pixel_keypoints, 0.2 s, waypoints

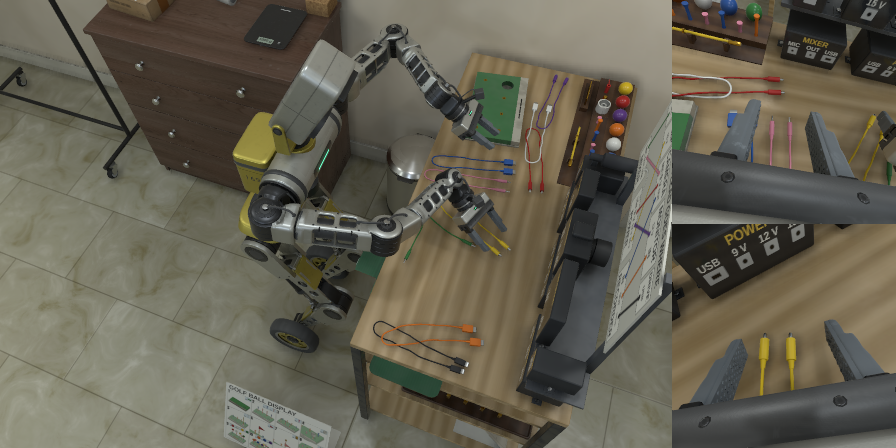R 446 38 1606, 63 76 15, -68 64 -35, 75. L 452 -248 1643, 80 54 27, -39 80 -46, 45. Base. Camera 2292, -7 -53 -84

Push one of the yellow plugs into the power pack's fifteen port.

R635480516664523509650539519 L623335500 B500500500
